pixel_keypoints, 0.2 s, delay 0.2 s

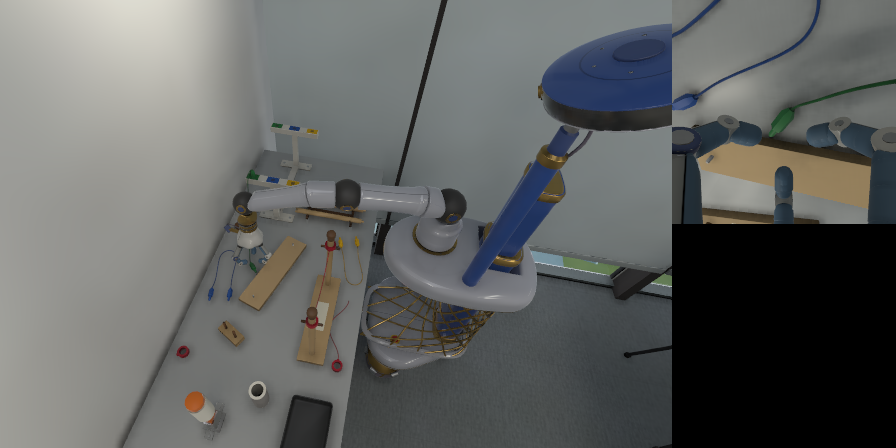R -296 128 1324, -3 77 63, 80 -36 48, 45, tips 0 -31 133, 26 16 132, -27 15 133. Base. Camera 1175, 5 -62 -78

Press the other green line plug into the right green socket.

R412516506408559506424548506t500500499i500500500m500500500 B500500500
